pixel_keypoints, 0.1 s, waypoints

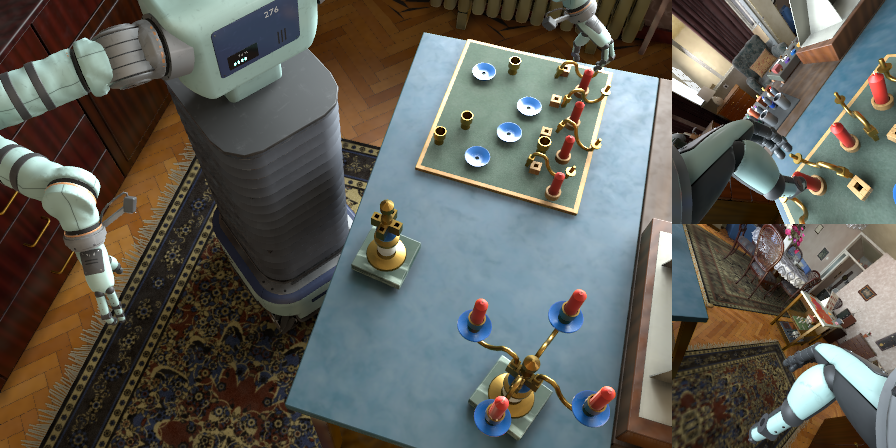R -380 122 1131, 6 50 86, 16 85 -50, 81, tips 12 -8 104, 17 86 105, 4 87 105. L 567 -367 1461, 5 50 87, -87 -40 29, 35, tips 13 -16 104, 20 -63 106, 5 -63 105. Base. Camera 1258, -6 -50 -87

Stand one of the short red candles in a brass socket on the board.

R256556500283564500283642500t500500500i500501500m500500500 L768192508741248507762258509t501500500i500500500m500500500 B500500500
